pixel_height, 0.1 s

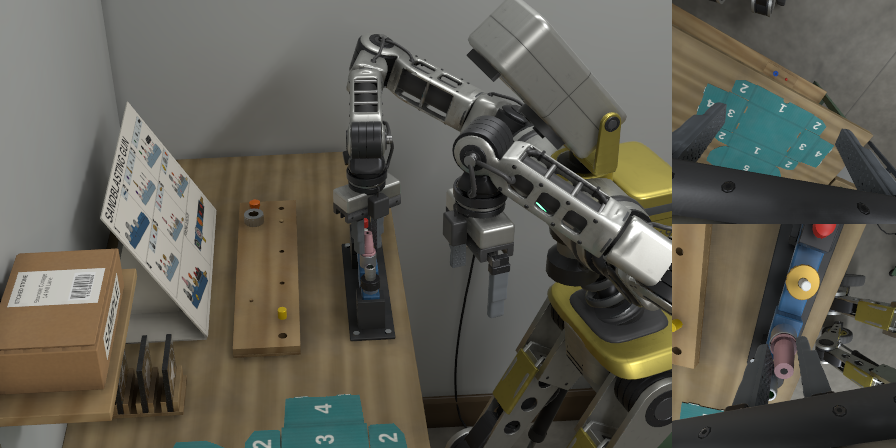R 24 1113 1644, 0 100 0, 84 0 54, 25. L 162 889 1214, 0 100 0, 32 0 -95, 110. Camera 1244, -2 55 84, 100 3 0

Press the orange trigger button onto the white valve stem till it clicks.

R367238140500500500500 L475281355
